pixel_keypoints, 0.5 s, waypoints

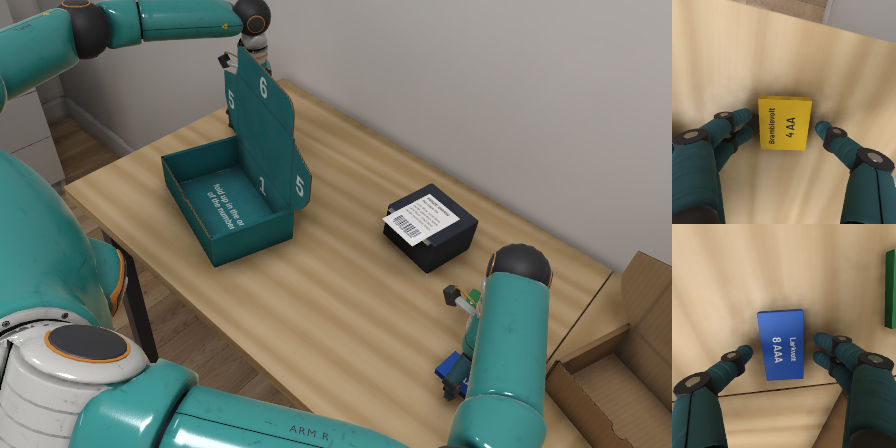R 197 221 852, -8 69 72, 73 -45 51, 67, tips 0 -44 146, 12 41 147, -12 41 147. L -176 -226 1250, -8 70 71, 54 -57 62, 70, tips 0 44 146, 12 -43 147, -12 -43 147. Base. Camera 768, 8 -70 -71

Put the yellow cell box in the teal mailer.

R652659507614751508648702505t500502500i500500500m500499500 L417275505432332506404363503t500502500i500496500m500497500 B500500500
